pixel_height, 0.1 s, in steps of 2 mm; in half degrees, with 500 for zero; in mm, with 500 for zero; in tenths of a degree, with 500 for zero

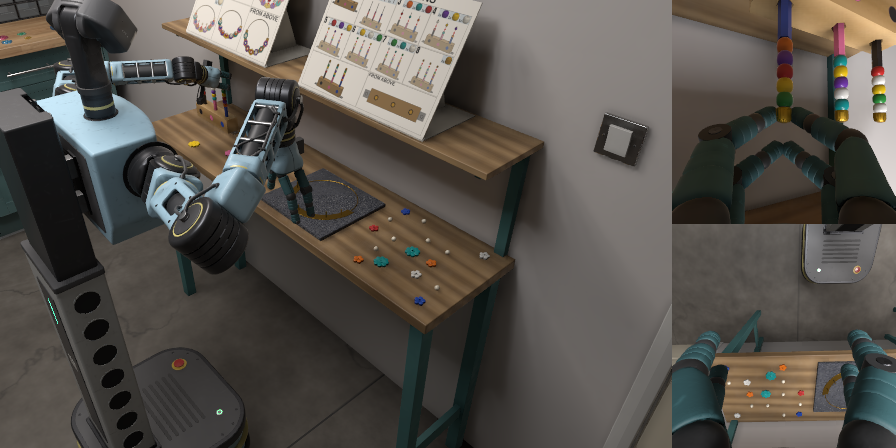R -103 635 967, -1 100 0, -66 -1 75, 112, tips 19 -66 131, 19 66 131, -19 66 131, -19 -66 131. L -372 732 1836, 36 48 80, -91 0 41, 8, tips 18 12 130, 19 -12 131, -19 -8 129, -19 6 129. Base. Camera 1706, 0 58 81, 100 -1 0

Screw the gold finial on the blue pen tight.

R282199536500500500500m500500500r500500500 L223081487500542500492t500493498i500513495m500506497r500494497 B500500500
